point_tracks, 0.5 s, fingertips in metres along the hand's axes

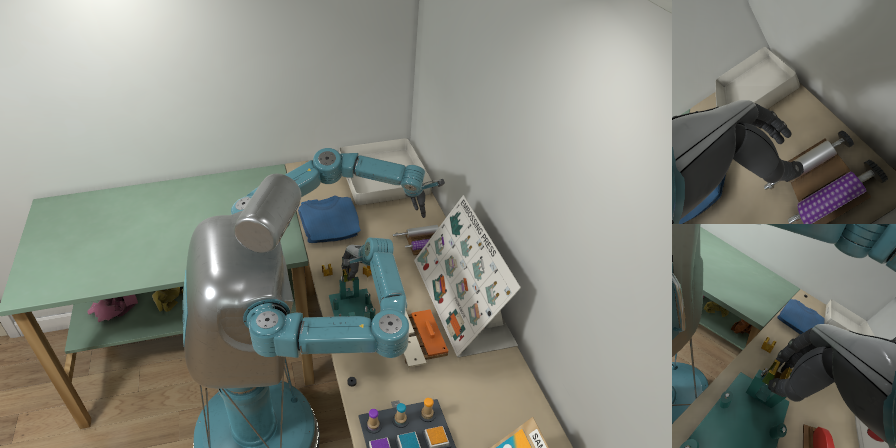R 40 154 1823, -23 77 60, -21 -64 74, 16, tips 15 30 124, 24 61 125, 6 61 125. L 300 -50 2048, 29 79 53, 17 51 -85, 41, tips 15 -19 124, 24 -75 125, 6 -75 125. Base. Camera 1423, -3 -76 -65
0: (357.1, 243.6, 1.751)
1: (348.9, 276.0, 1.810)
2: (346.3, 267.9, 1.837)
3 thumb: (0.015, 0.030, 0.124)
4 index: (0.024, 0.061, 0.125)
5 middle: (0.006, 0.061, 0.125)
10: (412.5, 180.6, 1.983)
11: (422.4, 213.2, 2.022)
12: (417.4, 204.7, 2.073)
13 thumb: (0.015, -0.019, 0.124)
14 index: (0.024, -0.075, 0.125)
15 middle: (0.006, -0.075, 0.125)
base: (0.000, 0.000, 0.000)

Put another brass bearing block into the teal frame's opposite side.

0: (358.3, 253.4, 1.777)
1: (349.0, 283.3, 1.841)
2: (347.5, 278.5, 1.857)
3 thumb: (0.015, 0.037, 0.122)
4 index: (0.023, 0.057, 0.124)
5 middle: (0.006, 0.058, 0.124)
10: (412.5, 180.6, 1.983)
11: (422.4, 213.2, 2.022)
12: (417.4, 204.8, 2.073)
13 thumb: (0.015, -0.018, 0.124)
